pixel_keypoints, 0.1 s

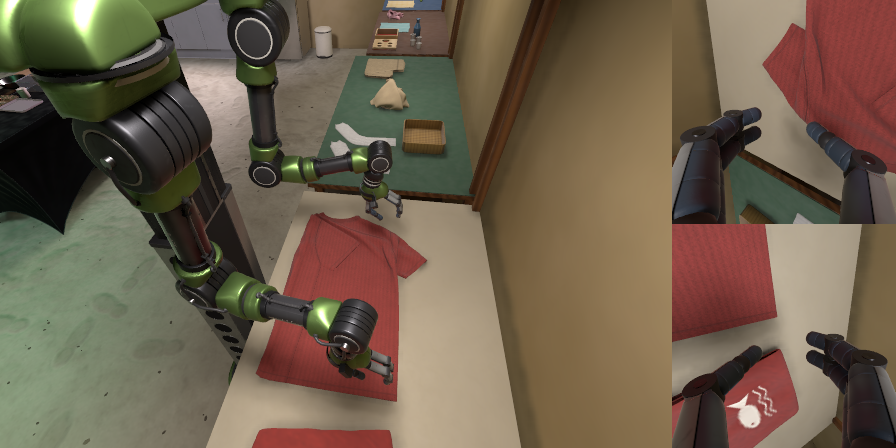R 85 349 742, 50 66 56, 84 -24 -48, 48, tips 0 -33 146, 12 32 147, -12 32 147. L 181 -34 1101, 50 65 56, -85 24 48, 49, tips 0 34 146, 12 -33 147, -12 -33 147. Base. Camera 1748, -5 -69 -72

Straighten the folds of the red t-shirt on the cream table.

R515691515527724510549724518t500505499i500496499m500497499 L539453500544493501564486501m500500500 B500500500
